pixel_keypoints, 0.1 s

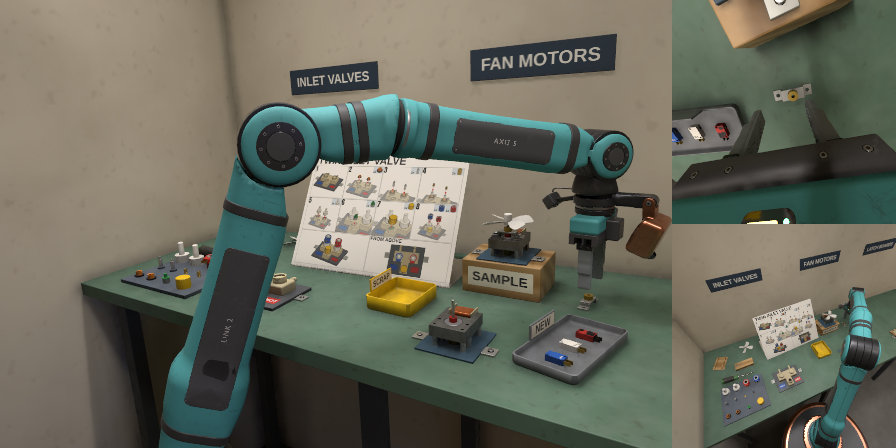R 465 97 927, 6 97 24, 68 -21 70, 56. Camera 411, -7 -97 -24

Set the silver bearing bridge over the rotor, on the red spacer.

R753506523743608523756589521
